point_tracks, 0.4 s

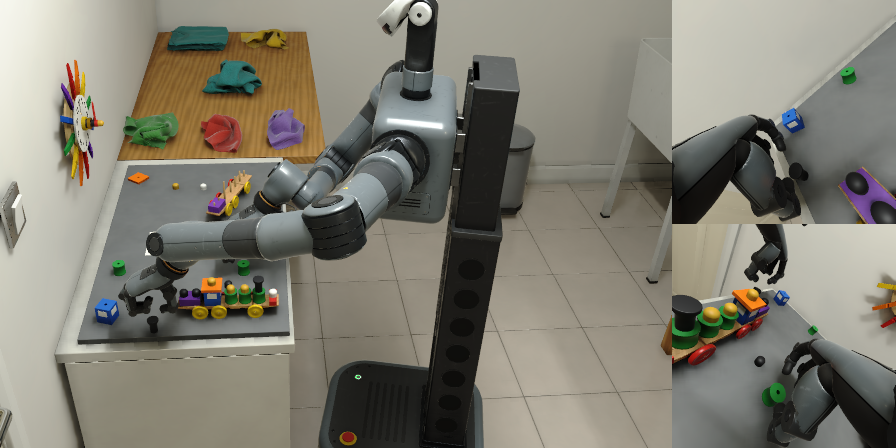R -215 81 1707, -3 83 56, -98 9 -19, 25, tips 17 18 108, 27 75 109, 6 44 75, -13 40 67. L -383 182 1518, -2 83 55, 100 1 3, 23, tips 17 -19 108, 26 -73 109, 6 -43 75, -13 -40 66. Base. Camera 1073, 3 -83 -55
0: (240.1, 214.7, 1.640)
1: (252.1, 256.7, 1.712)
2: (232.6, 258.8, 1.703)
3: (0.017, 0.018, 0.108)
4: (0.027, 0.075, 0.109)
5: (0.006, 0.044, 0.075)
6: (-0.013, 0.040, 0.067)
10: (142.2, 264.6, 1.451)
11: (159.9, 311.3, 1.518)
12: (138.9, 311.3, 1.517)
13: (0.017, -0.019, 0.108)
14: (0.026, -0.073, 0.109)
15: (0.006, -0.043, 0.075)
16: (-0.013, -0.040, 0.066)
base: (0.000, 0.000, 0.000)

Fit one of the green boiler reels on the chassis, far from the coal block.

0: (240.1, 214.4, 1.641)
1: (252.0, 256.5, 1.712)
2: (232.5, 258.5, 1.704)
3: (0.017, 0.018, 0.107)
4: (0.027, 0.074, 0.109)
6: (-0.013, 0.041, 0.066)
10: (142.7, 267.6, 1.455)
11: (160.3, 314.2, 1.522)
12: (139.3, 314.1, 1.521)
13: (0.017, -0.018, 0.108)
14: (0.026, -0.074, 0.109)
16: (-0.013, -0.040, 0.067)
